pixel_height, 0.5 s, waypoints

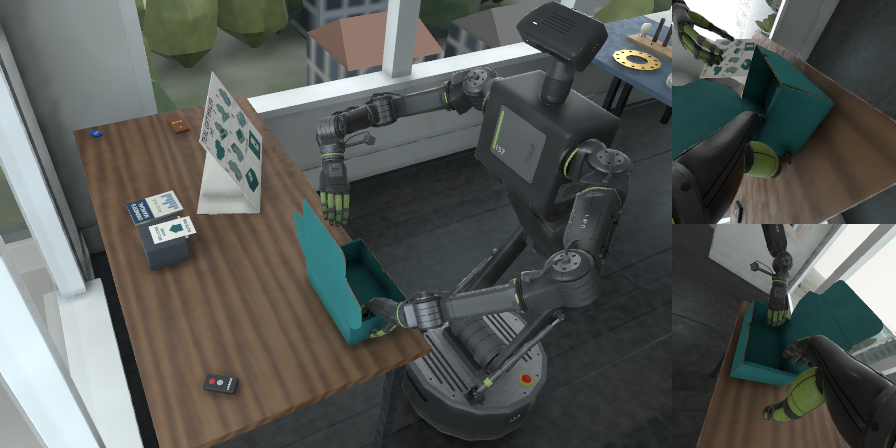R 44 973 1144, 1 99 -15, 11 -15 -98, 82, tips 15 -2 125, 21 95 125, 4 95 125, -12 96 121, -27 96 106. L 126 1106 846, -41 91 -12, 39 5 -92, 4, tips 16 -44 122, 21 -63 125, 4 -63 124, -13 -64 121, -27 -66 109. Base. Camera 1134, 2 66 75, 100 -3 0

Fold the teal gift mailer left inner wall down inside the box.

R339211160500500500499t500500500i500500500m500500500r500500500l500500499 L371331028500500500496t500480491i499515495m500503498r500501499l500499500 B501500500
